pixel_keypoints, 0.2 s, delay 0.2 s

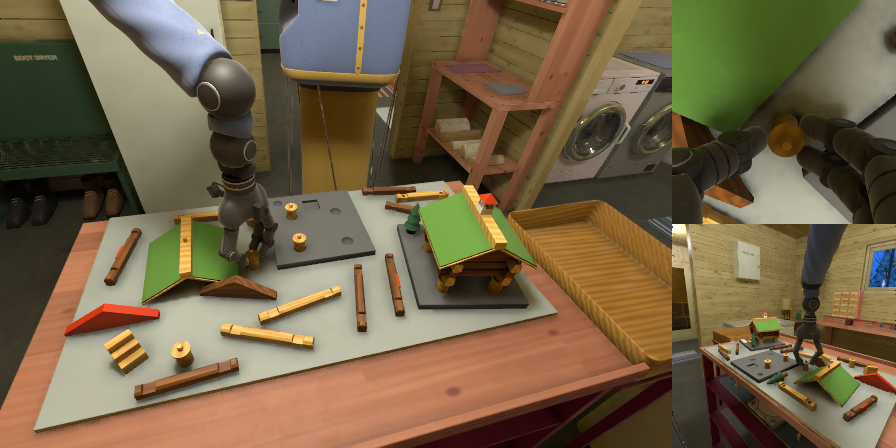R -190 63 765, -5 76 65, 53 -54 66, 26, tips 0 -25 177, 15 23 179, -15 23 178. Base. Camera 617, 5 -76 -65

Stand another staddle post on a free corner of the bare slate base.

R408478501410547508419535493t500505498i500494498m500495498 B500500500
